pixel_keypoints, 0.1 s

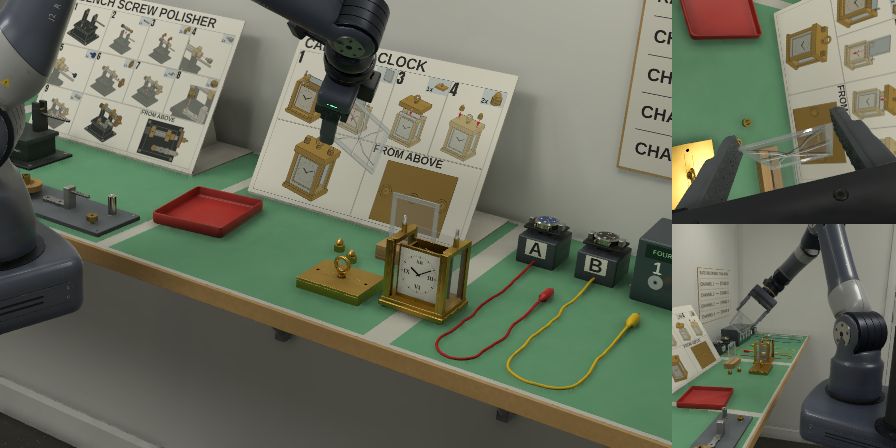R 3 -162 1611, -11 40 91, 34 -84 42, 79. Camera 697, 6 -93 -37

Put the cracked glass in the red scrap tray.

R503260519486369517486288515
